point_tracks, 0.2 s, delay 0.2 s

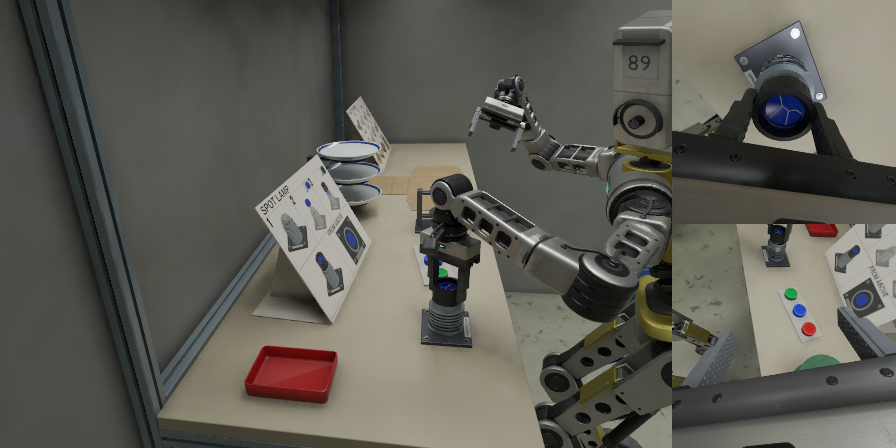R 426 -231 1291, -39 80 -45, -92 -38 12, 110. L 225 133 960, 5 92 39, -65 -26 71, 58. Base. Camera 602, -5 -92 -39
0: (502.1, 107.4, 1.345)
1: (514.7, 146.6, 1.283)
2: (469.0, 129.3, 1.298)
10: (448.7, 234.8, 0.913)
11: (431.1, 282.1, 0.987)
12: (462.5, 296.0, 0.932)
base: (0.000, 0.000, 0.000)

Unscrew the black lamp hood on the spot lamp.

0: (502.1, 107.3, 1.344)
1: (514.7, 146.6, 1.283)
2: (469.0, 129.3, 1.298)
10: (448.7, 234.8, 0.913)
11: (429.7, 289.9, 0.959)
12: (463.1, 287.7, 0.960)
